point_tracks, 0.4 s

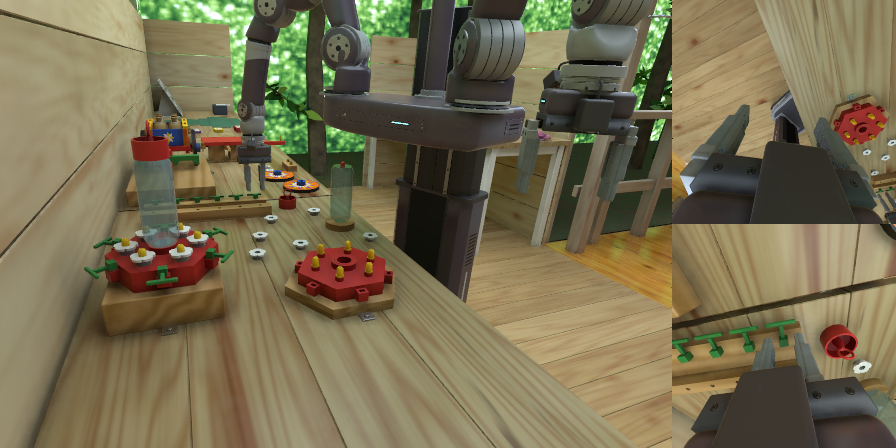R -245 -114 1212, -1 95 30, 94 -9 32, 30. L 307 -51 538, -4 93 36, -98 -11 18, 94. Base. Camera 405, 4 -93 -37
0: (252.3, 145.3, 1.176)
1: (245.9, 185.9, 1.204)
2: (262.7, 184.8, 1.220)
10: (586.6, 92.0, 0.496)
11: (518.1, 181.5, 0.549)
12: (609.5, 189.6, 0.528)
base: (0.000, 0.000, 0.000)

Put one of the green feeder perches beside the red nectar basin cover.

0: (252.1, 145.8, 1.176)
1: (245.7, 186.3, 1.204)
2: (262.4, 185.3, 1.221)
10: (586.8, 92.2, 0.495)
11: (518.3, 181.8, 0.549)
12: (609.8, 189.9, 0.528)
